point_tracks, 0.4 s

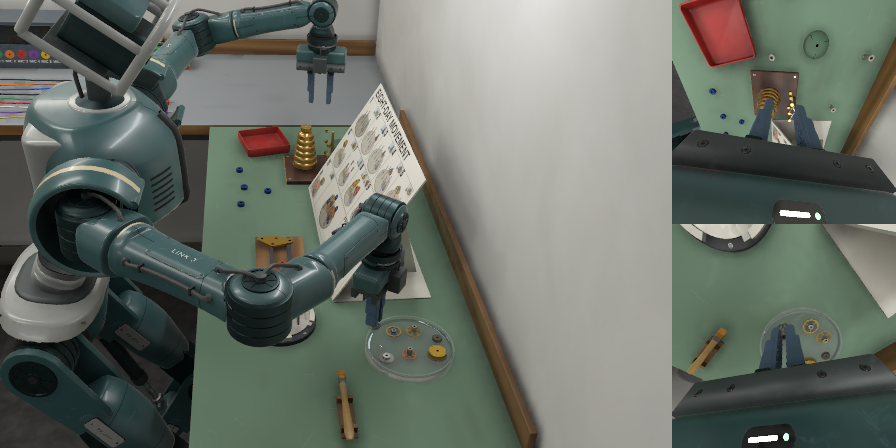R 66 160 1350, -5 83 55, 46 -47 75, 8. L -38 -299 1844, -5 84 54, 100 8 -3, 30. Base. Camera 935, 5 -84 -55
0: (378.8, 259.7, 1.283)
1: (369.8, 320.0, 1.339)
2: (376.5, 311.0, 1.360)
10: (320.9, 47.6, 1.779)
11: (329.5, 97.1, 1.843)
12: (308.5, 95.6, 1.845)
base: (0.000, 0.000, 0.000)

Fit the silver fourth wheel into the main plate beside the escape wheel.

0: (327.7, 238.9, 1.283)
1: (319.4, 297.8, 1.344)
2: (329.4, 294.3, 1.354)
10: (320.8, 47.6, 1.779)
11: (329.4, 97.1, 1.843)
12: (308.5, 95.6, 1.845)
